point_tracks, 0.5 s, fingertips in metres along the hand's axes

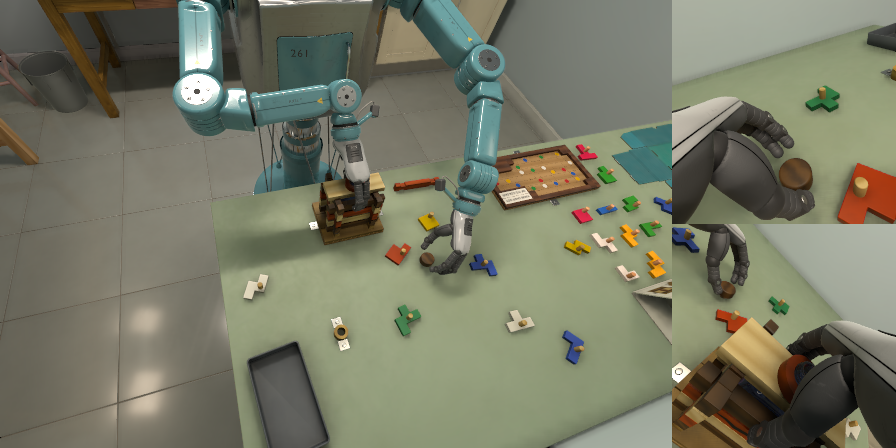R 41 -82 805, -10 52 85, 30 83 -48, 73, tips 15 5 124, 24 93 125, 7 93 125. L 240 83 829, -56 55 62, -28 -83 48, 49, tips 15 -15 124, 24 -79 125, 6 -79 126. Base. Camera 761, 10 -52 -85
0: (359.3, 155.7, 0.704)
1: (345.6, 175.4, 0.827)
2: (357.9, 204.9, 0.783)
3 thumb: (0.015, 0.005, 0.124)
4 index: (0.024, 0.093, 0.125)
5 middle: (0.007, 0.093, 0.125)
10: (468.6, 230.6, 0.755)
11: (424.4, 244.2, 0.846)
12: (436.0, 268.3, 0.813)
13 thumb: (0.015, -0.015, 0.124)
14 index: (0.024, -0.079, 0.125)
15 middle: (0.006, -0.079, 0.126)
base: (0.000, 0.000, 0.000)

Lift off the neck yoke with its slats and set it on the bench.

0: (363.5, 136.9, 0.658)
1: (349.3, 163.0, 0.778)
2: (360.4, 188.6, 0.741)
3 thumb: (0.016, 0.021, 0.124)
4 index: (0.023, 0.084, 0.126)
5 middle: (0.006, 0.083, 0.124)
10: (463.7, 209.4, 0.706)
11: (421.2, 228.3, 0.801)
12: (429.7, 248.5, 0.772)
13 thumb: (0.015, -0.021, 0.124)
14 index: (0.024, -0.073, 0.125)
15 middle: (0.006, -0.074, 0.126)
